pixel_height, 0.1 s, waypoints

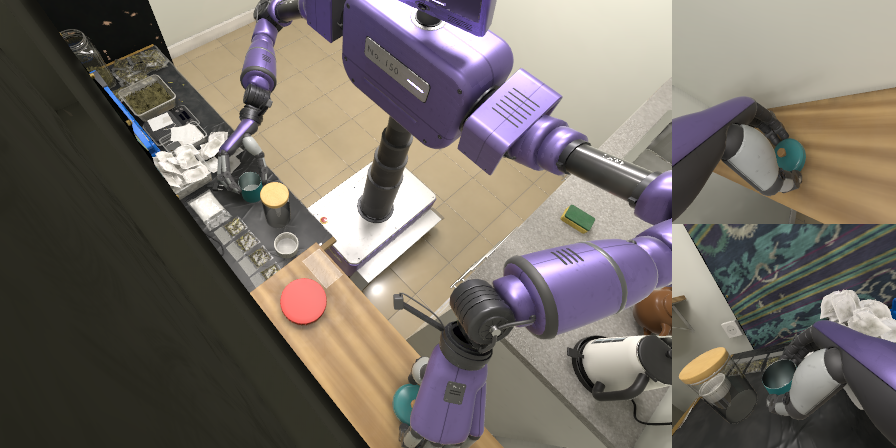R -255 1211 772, 37 57 -73, -87 -7 -49, 78, tips 26 31 217, 37 135 219, 7 135 219, -22 130 213, -48 134 192. L 233 910 4, 0 100 0, 20 0 98, 82, tips 27 -30 217, 37 -137 219, 7 -138 219, -22 -133 213, -48 -136 191. Camera 1290, 6 89 45, 100 -6 0

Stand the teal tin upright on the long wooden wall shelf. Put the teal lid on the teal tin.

R248179098500500500485t502526496i499481497m500489498r500497500l500497500 L415403401500499500486t501474496i499518498m500511498r500503500l500503500
